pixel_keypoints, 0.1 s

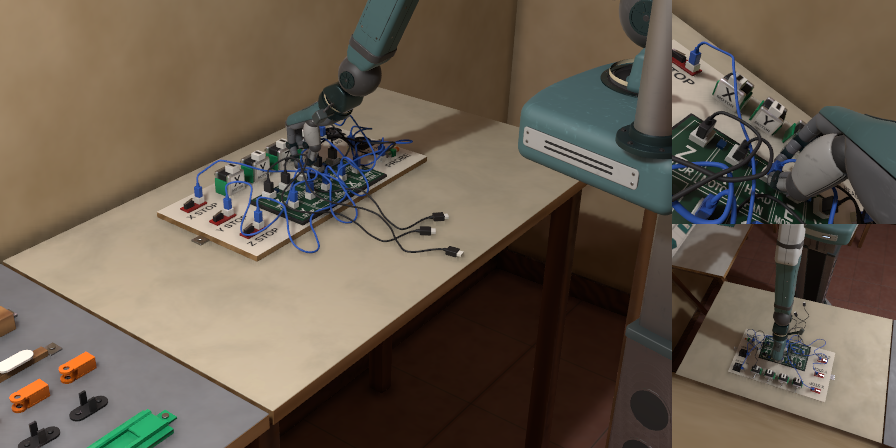R -64 -113 1872, -7 89 45, -71 -37 61, 1, tips 13 35 124, 16 57 124, 7 45 63. Base. Camera 867, -1 -87 -49

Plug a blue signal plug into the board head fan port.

R468323501467414501462411499t503512496i502488495 B500500500
